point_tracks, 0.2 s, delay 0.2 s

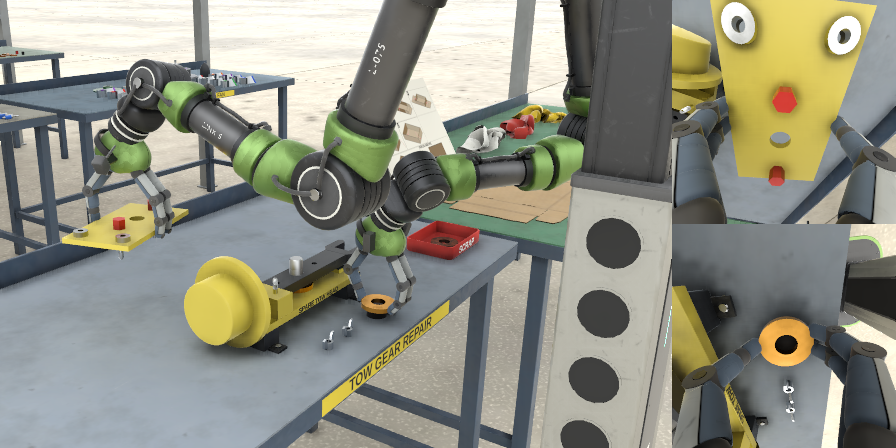R 72 130 1285, -2 95 32, 83 19 -52, 49, tips 0 -32 144, 12 33 146, -12 35 146. L -337 -3 1197, -2 95 32, -97 -10 24, 104, tips 0 59 145, 12 -62 147, -12 -62 146. Base. Camera 565, 2 -95 -32
0: (379.4, 232.9, 1.247)
1: (359.8, 293.2, 1.303)
2: (394.0, 302.9, 1.268)
3: (0.000, -0.032, 0.144)
4: (0.012, 0.033, 0.146)
5: (-0.012, 0.035, 0.146)
10: (121.2, 148.7, 1.158)
11: (92.4, 217.4, 1.212)
12: (161.5, 225.3, 1.182)
13: (0.000, 0.059, 0.145)
14: (0.012, -0.062, 0.147)
15: (-0.012, -0.062, 0.146)
base: (0.000, 0.000, 0.000)

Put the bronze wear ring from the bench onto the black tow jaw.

0: (380.2, 206.0, 1.231)
1: (363.8, 269.2, 1.284)
2: (391.1, 276.4, 1.256)
3: (0.000, 0.012, 0.121)
4: (0.012, -0.007, 0.130)
5: (-0.012, -0.006, 0.130)
10: (121.2, 145.6, 1.157)
11: (96.3, 215.0, 1.209)
12: (157.5, 222.0, 1.182)
13: (0.000, 0.000, 0.134)
14: (0.012, -0.014, 0.143)
15: (-0.012, -0.017, 0.144)
